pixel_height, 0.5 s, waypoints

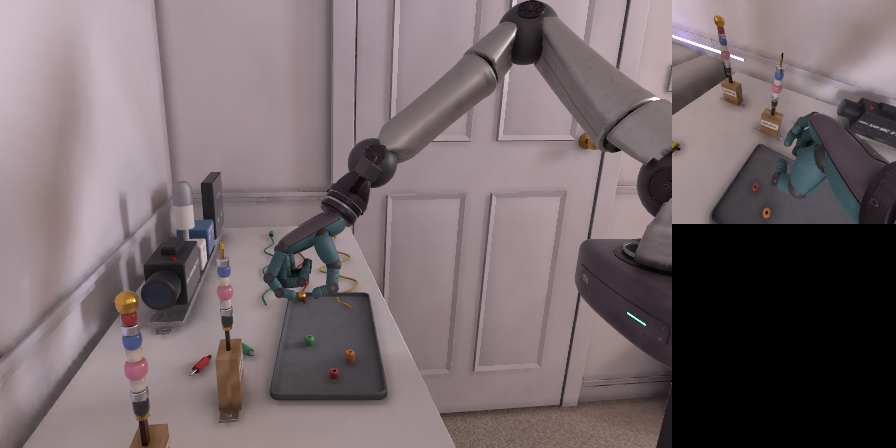R -43 289 592, 5 91 -42, -99 0 -13, 11, tips 17 29 107, 18 66 108, 7 43 74, -10 40 66, -22 39 60. Base. Camera 401, 0 28 96, 100 0 0

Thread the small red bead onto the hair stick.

R338349038500505500500t500500500i500500501m500500500r500500500l500500500 B500500500
